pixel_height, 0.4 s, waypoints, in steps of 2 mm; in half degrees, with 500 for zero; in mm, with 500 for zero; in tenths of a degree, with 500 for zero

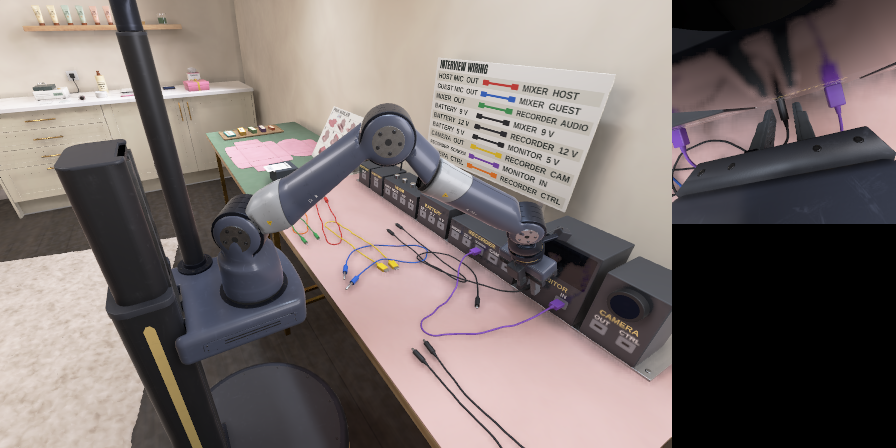R 463 551 636, 38 90 20, 46 0 -89, 27. Base. Camera 1429, -1 51 86, 100 1 0

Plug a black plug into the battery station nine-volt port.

R525279446500501501500 B500500500
